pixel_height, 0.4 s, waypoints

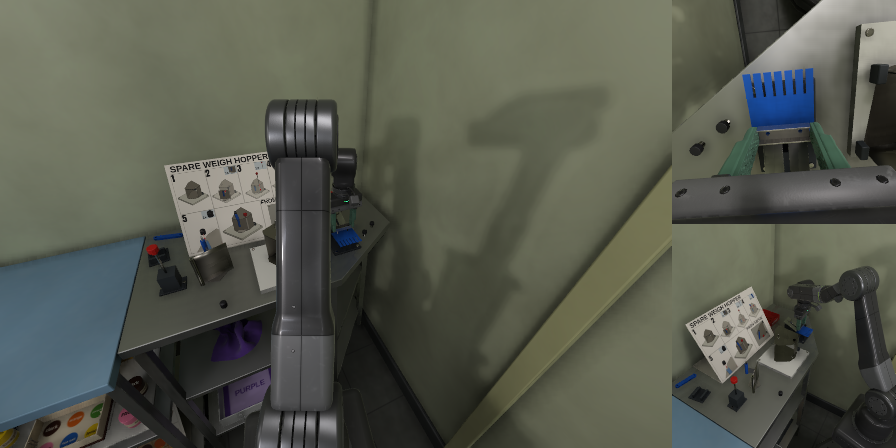R 23 518 704, 0 100 0, -92 0 -40, 56. Base. Camera 601, 0 59 81, 100 0 0

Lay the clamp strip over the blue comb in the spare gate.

R342225076500500500489
